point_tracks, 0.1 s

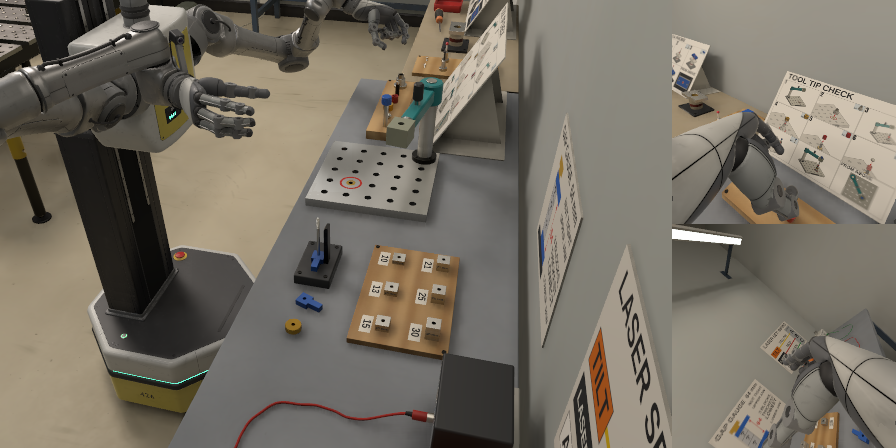R -135 -202 995, 99 9 -7, -11 53 -84, 104, tips 9 -10 133, 25 112 135, 7 113 135, -11 113 131. L 161 -499 1659, 37 93 -9, -86 30 -41, 32, tips 14 -17 128, 17 -83 129, 7 -47 79, -11 -44 70. Base. Camera 1621, 0 -80 -60
0: (183.1, 95.5, 1.004)
1: (261.6, 88.4, 1.047)
2: (244.9, 115.3, 0.943)
3: (0.009, -0.010, 0.133)
4: (0.025, 0.112, 0.135)
5: (0.007, 0.113, 0.135)
6: (-0.011, 0.113, 0.131)
10: (377.2, 3.9, 1.670)
11: (385.6, 44.3, 1.648)
12: (401.0, 41.0, 1.670)
13: (0.014, -0.017, 0.128)
14: (0.017, -0.083, 0.129)
15: (0.007, -0.047, 0.079)
16: (-0.011, -0.044, 0.070)
base: (0.000, 0.000, 0.000)

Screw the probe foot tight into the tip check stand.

0: (183.1, 95.5, 1.004)
1: (261.6, 88.3, 1.047)
2: (244.8, 115.3, 0.943)
10: (379.8, 12.0, 1.704)
11: (386.5, 54.1, 1.696)
12: (402.1, 50.2, 1.723)
13: (0.013, -0.014, 0.128)
14: (0.016, -0.088, 0.129)
15: (0.007, -0.047, 0.080)
16: (-0.010, -0.043, 0.071)
